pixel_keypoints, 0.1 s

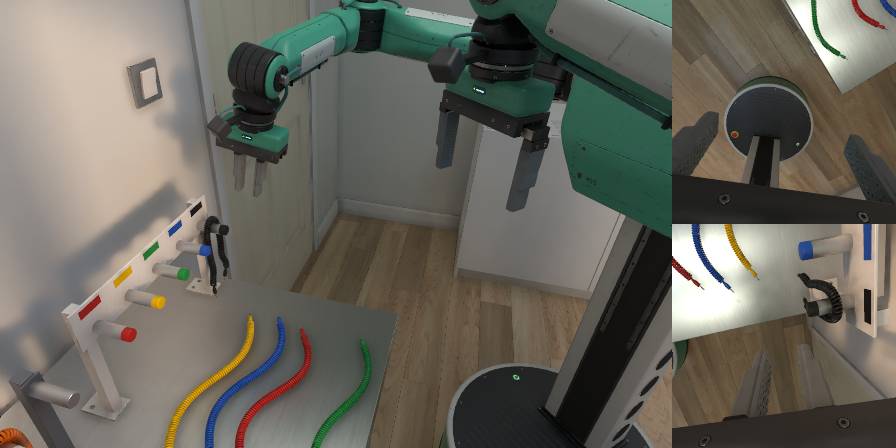R -157 -68 802, -18 79 58, -94 -31 12, 24. L 169 -56 532, -1 84 55, -48 -48 73, 110. Camera 663, 1 -84 -55

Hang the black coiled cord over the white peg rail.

R424348494430445495407435495 L660276500604398500682465500
